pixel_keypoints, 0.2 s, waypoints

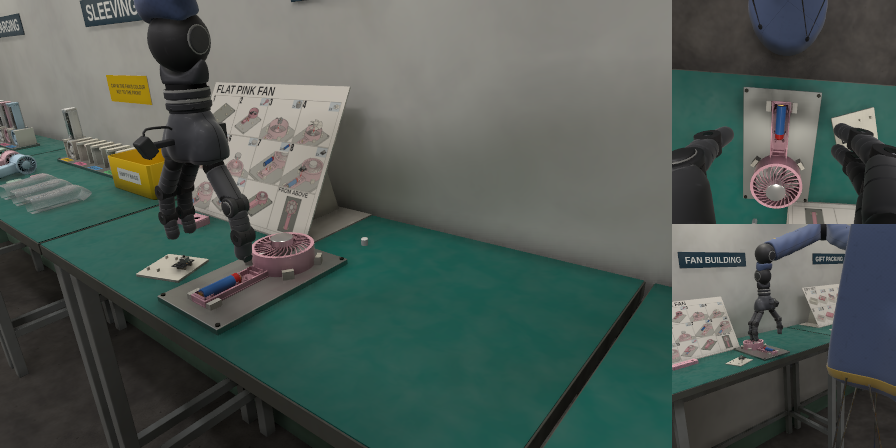R -183 14 745, 6 94 35, -74 -19 64, 131, tips 0 -78 177, 15 75 178, -15 76 178. Base. Camera 376, -7 -93 -36

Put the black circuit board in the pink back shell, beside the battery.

R359394510400529518345500502t500506500i500488500m500488500 B500500500
